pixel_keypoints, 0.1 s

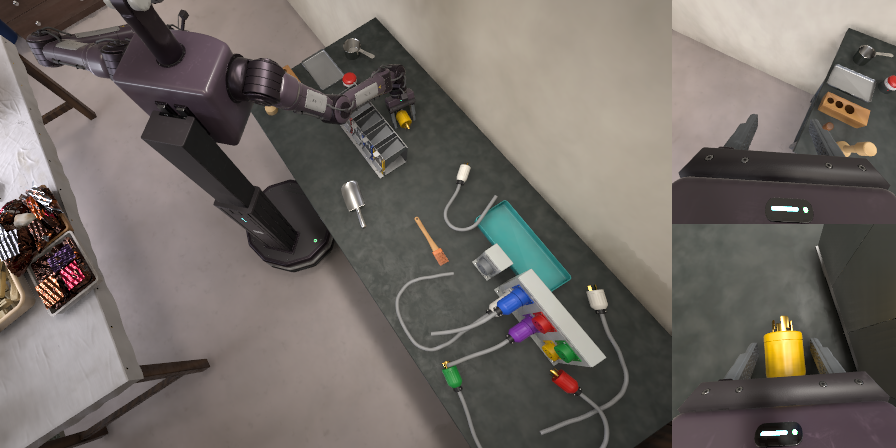R 289 -434 1552, 30 70 65, -92 40 0, 74. L -502 -726 1480, 48 -31 82, 81 51 -28, 74. Base. Camera 1393, -13 -30 -94

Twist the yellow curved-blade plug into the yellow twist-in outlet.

R561307500573342500561349500 L352226500384237500367224500 B500500500
